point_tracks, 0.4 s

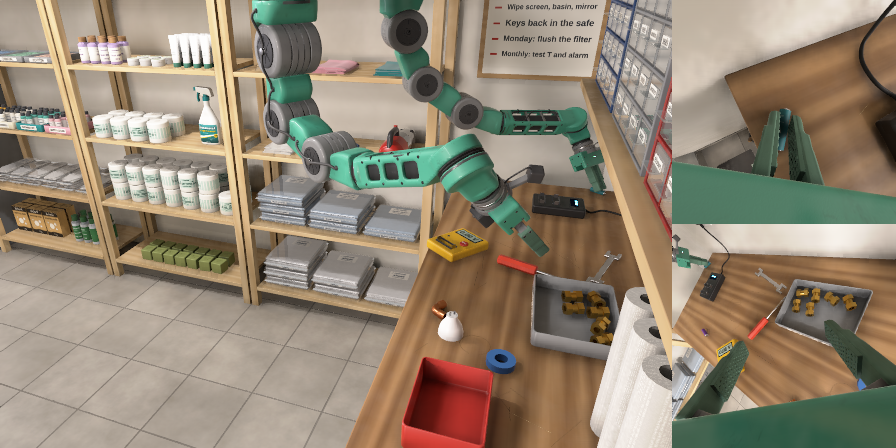R 354 11 946, 64 44 63, 31 60 -74, 104. L 852 -103 1602, 33 94 -10, -85 25 -46, 13. Base. Camera 1545, -2 -90 -44
0: (493.9, 199.0, 0.870)
1: (503.5, 209.8, 0.991)
2: (541.7, 250.0, 0.900)
10: (586.4, 156.2, 1.614)
11: (597.3, 191.9, 1.594)
12: (603.5, 189.7, 1.609)
base: (0.000, 0.000, 0.000)

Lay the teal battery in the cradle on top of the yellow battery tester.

0: (493.8, 199.0, 0.870)
1: (503.5, 209.8, 0.991)
2: (541.6, 250.0, 0.900)
10: (586.2, 154.9, 1.612)
11: (598.3, 190.3, 1.596)
12: (602.2, 188.9, 1.605)
